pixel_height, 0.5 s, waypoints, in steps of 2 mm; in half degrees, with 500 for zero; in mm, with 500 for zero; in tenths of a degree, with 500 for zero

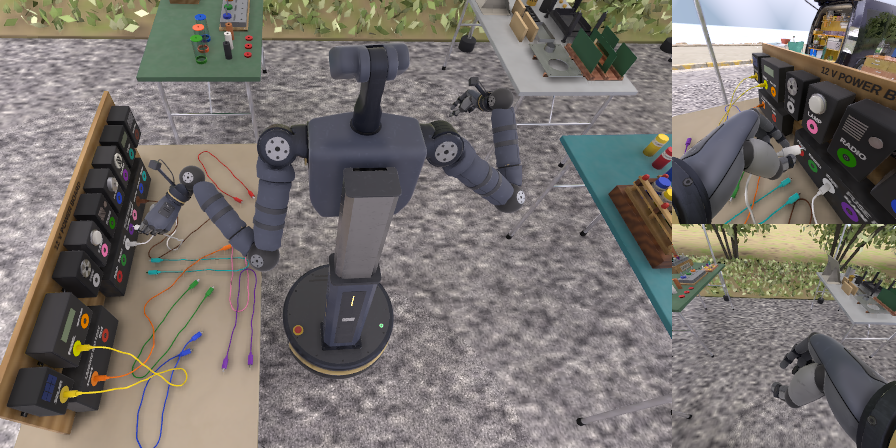R 485 940 1165, -51 85 15, 27 0 96, 13, tips 15 27 124, 16 67 126, 6 43 74, -10 40 66, -22 39 60. L -526 1037 675, -67 74 -1, 14 14 98, 4, tips 16 -33 124, 16 -59 125, 7 -45 65, -10 -43 57, -22 -41 52. Base. Camera 2057, 5 82 56, 100 -6 0

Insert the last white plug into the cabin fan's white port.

R452110558500500500499t500500500i500500499m500500500r500500500l500500500 L129260504495470499496t500494498i501505498m500500500r500501501l500500500 B500500500
